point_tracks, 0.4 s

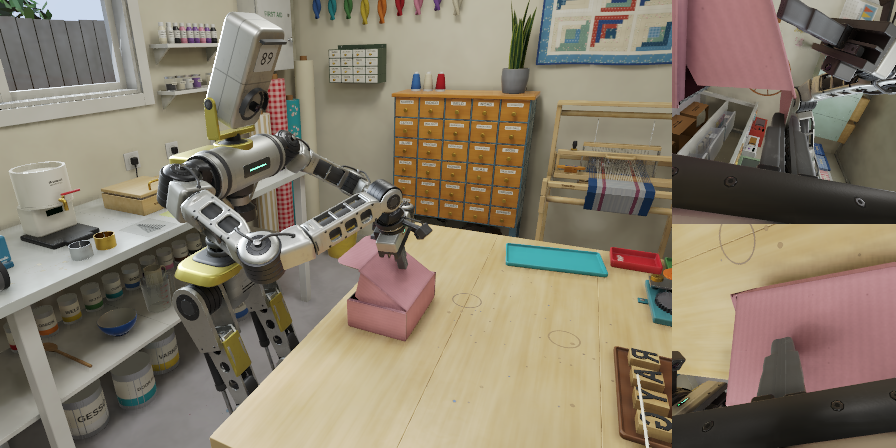R 161 95 1097, 28 74 61, -39 66 -63, 0. L 104 39 1187, -47 34 -81, 2 -92 -39, 2. Base. Camera 624, -3 -93 -37
0: (391.6, 225.7, 1.024)
1: (402.7, 259.3, 1.103)
2: (400.2, 265.3, 1.091)
10: (391.5, 222.5, 1.285)
11: (374.7, 233.9, 1.183)
12: (374.3, 241.5, 1.192)
base: (0.000, 0.000, 0.000)

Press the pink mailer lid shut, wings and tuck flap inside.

0: (391.6, 225.9, 1.024)
1: (402.7, 259.5, 1.103)
2: (400.2, 265.5, 1.090)
10: (391.6, 225.5, 1.288)
11: (374.1, 237.7, 1.187)
12: (375.7, 244.7, 1.193)
